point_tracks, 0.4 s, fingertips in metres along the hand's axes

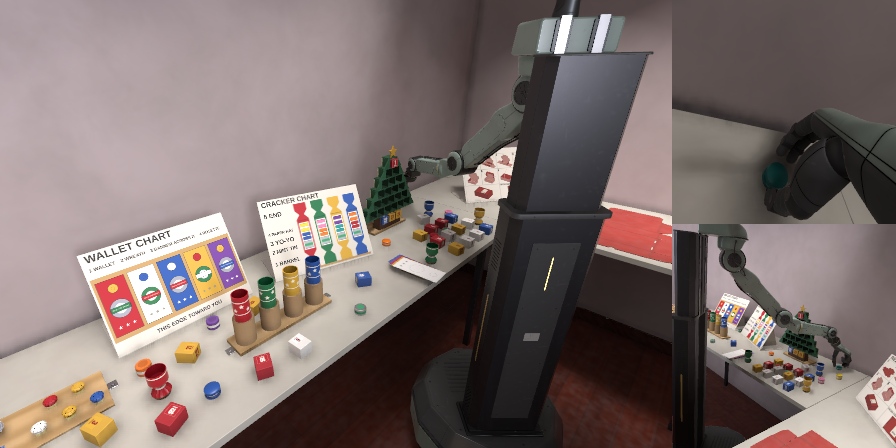R 356 -137 1931, 2 91 42, -23 -40 88, 50, tips 20 21 149, 31 91 150, 8 90 150, -14 48 79. Base. Camera 727, -2 -91 -42
0: (401.0, 177.1, 1.881)
1: (402.2, 200.3, 1.900)
2: (397.2, 195.9, 1.962)
3 thumb: (0.020, 0.021, 0.149)
4 index: (0.031, 0.091, 0.150)
5 middle: (0.008, 0.090, 0.150)
6 ring: (-0.014, 0.048, 0.079)
base: (0.000, 0.000, 0.000)

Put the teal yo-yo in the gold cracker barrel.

0: (400.8, 179.6, 1.887)
1: (402.0, 202.7, 1.906)
2: (396.9, 198.2, 1.968)
5 middle: (0.008, 0.091, 0.150)
